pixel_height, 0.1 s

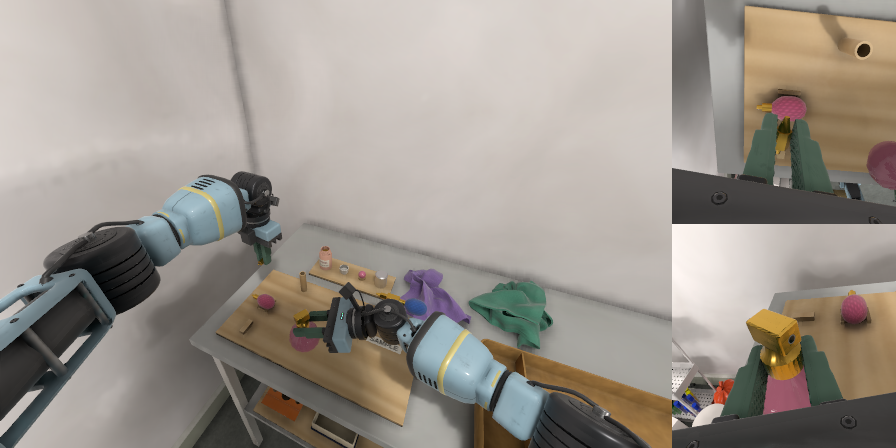R -80 546 383, -94 30 17, 17 -1 98, 29. L -195 488 550, -1 100 0, 84 1 -54, 13. Base. Camera 649, 0 57 82, 100 0 0

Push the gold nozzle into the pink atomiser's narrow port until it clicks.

R300325101500500500491 L263257161500500500487 B500500500
